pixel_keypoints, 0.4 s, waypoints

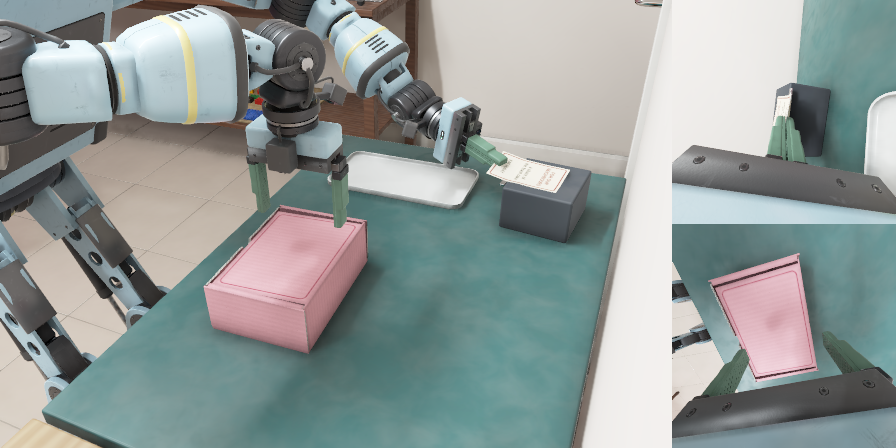R -47 -20 848, 5 84 54, 91 18 -37, 103. L 270 -104 1067, 62 56 -55, -5 73 68, 0. Base. Camera 583, -5 -84 -54

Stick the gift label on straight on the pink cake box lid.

R459346490449466476485476506 L587326494636381493638370496 B500500500
